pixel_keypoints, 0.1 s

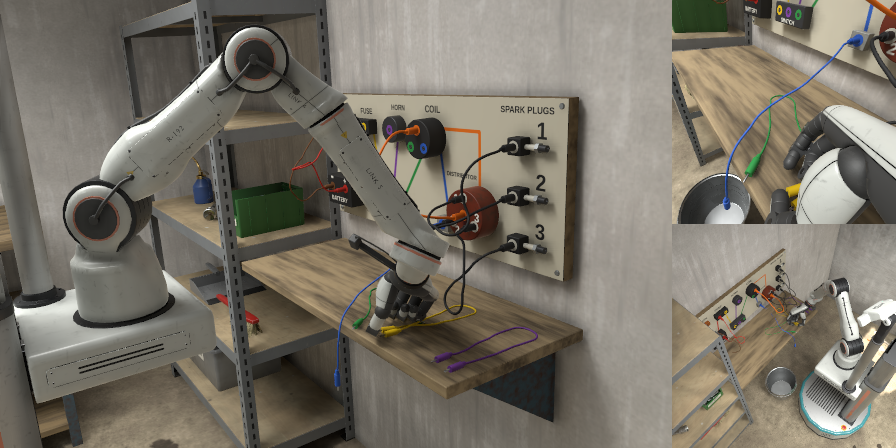R 88 213 1272, -35 84 42, 40 -27 88, 16, tips 24 40 155, 24 93 157, 9 62 105, -14 57 94, -30 56 85. Base. Camera 1315, -7 -96 -26

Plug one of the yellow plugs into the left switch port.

R563585502538657504542648499t500500500i500500500m500500500l500500500 B500500500
